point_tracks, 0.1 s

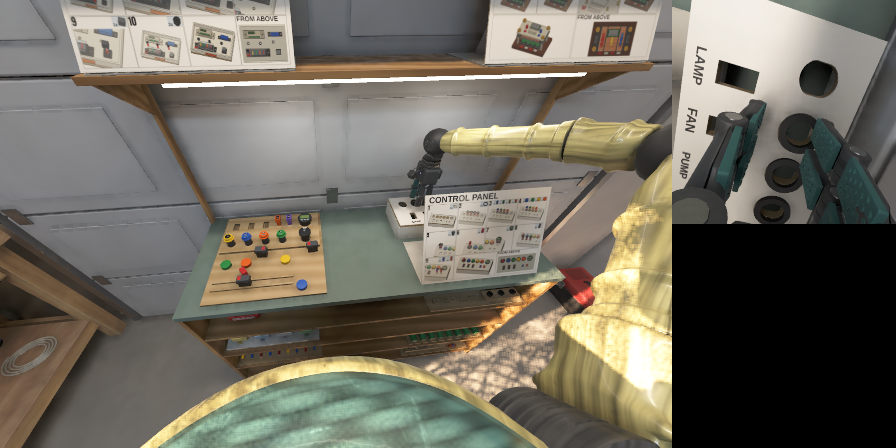R 336 -106 906, 0 72 70, -11 -69 71, 43. Base. Head -10 44. Camera 1518, 0 -72 -69
0: (426.6, 170.6, 0.823)
1: (421.1, 201.6, 0.884)
2: (415.3, 192.0, 0.929)
base: (0.000, 0.000, 0.000)
head: (-0.174, 0.767)

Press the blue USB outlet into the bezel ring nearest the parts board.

0: (412.7, 172.2, 0.813)
1: (407.9, 203.5, 0.874)
2: (402.7, 193.8, 0.919)
